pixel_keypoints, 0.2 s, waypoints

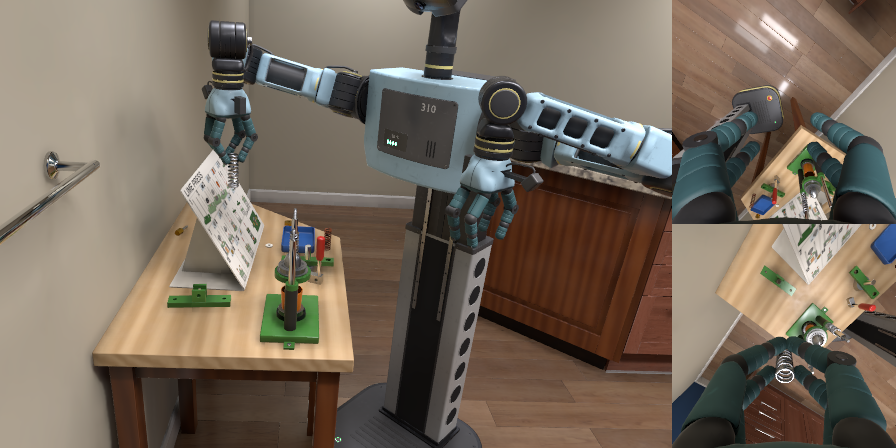R -218 -141 1066, -7 92 39, 74 -21 64, 0, tips 18 -4 130, 19 9 130, -19 18 131, -19 -17 131. L 240 14 884, -6 92 39, -80 19 -56, 54, tips 18 35 131, 19 -35 131, -19 -36 131, -19 35 131. Base. Camera 1455, 6 -92 -39

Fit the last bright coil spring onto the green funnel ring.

R423309480419401480426398483t500502499i500497499m500495499r500505499 L652409500i500500500m500501500r500500500 B500500500
